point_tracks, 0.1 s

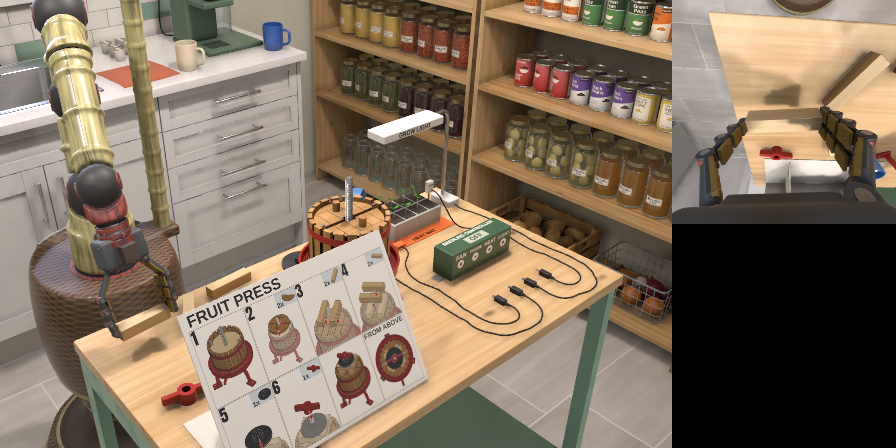R -380 188 1434, 23 93 27, 71 -35 61, 109. Base. Camera 948, -1 -87 -50
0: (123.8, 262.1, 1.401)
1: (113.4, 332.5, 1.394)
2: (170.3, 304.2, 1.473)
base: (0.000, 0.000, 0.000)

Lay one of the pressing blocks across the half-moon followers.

0: (139.0, 241.2, 1.390)
1: (135.4, 311.3, 1.385)
2: (182.4, 283.5, 1.465)
